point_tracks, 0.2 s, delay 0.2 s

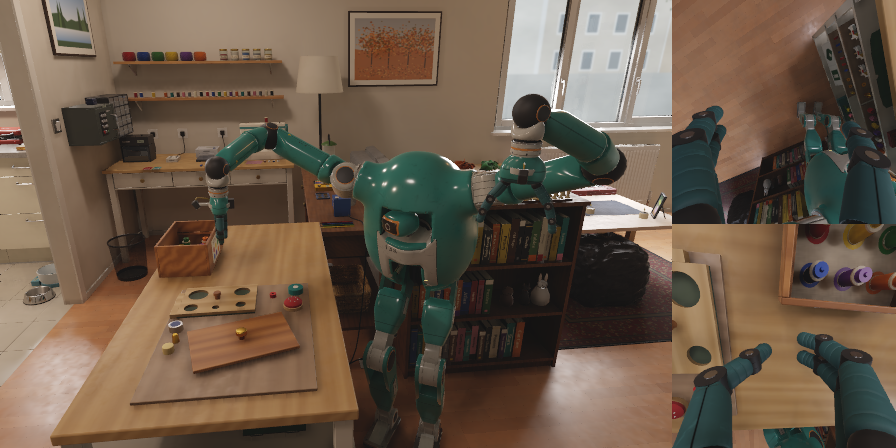R -374 43 1429, -5 91 41, -22 -41 89, 27, tips 0 -22 145, 12 22 147, -12 22 147. L 397 -7 967, 1 94 34, -91 -14 40, 126, tips 0 75 145, 12 -74 147, -12 -74 147. Base. Camera 662, -1 -94 -34
0: (218.3, 201.9, 1.380)
1: (220.4, 239.3, 1.408)
2: (220.6, 233.0, 1.450)
3: (0.000, -0.022, 0.145)
4: (0.012, 0.022, 0.147)
5: (-0.012, 0.022, 0.147)
10: (522.3, 166.4, 0.926)
11: (480.4, 215.4, 0.996)
12: (551.1, 224.3, 0.938)
13: (0.000, 0.075, 0.145)
14: (0.012, -0.074, 0.147)
15: (-0.012, -0.074, 0.147)
base: (0.000, 0.000, 0.000)

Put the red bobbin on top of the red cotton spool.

0: (241.2, 214.2, 1.310)
1: (244.5, 253.6, 1.334)
2: (242.7, 247.2, 1.376)
3: (0.000, -0.023, 0.145)
10: (522.2, 166.3, 0.926)
11: (480.3, 215.3, 0.996)
12: (551.0, 224.3, 0.938)
